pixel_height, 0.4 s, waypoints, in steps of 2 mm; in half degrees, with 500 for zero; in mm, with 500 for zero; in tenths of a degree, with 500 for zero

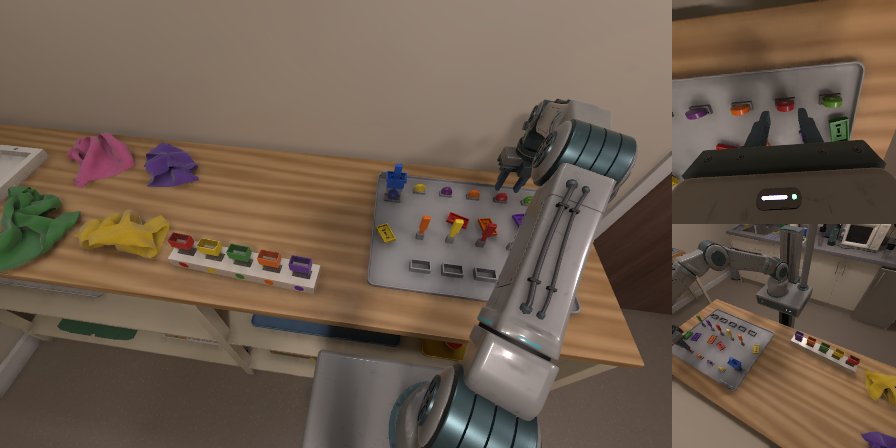R 491 647 634, 0 100 0, 99 0 -16, 40. Base. Camera 1573, 0 79 61, 100 0 0

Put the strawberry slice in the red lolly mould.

R501195443500499499500 B500500500
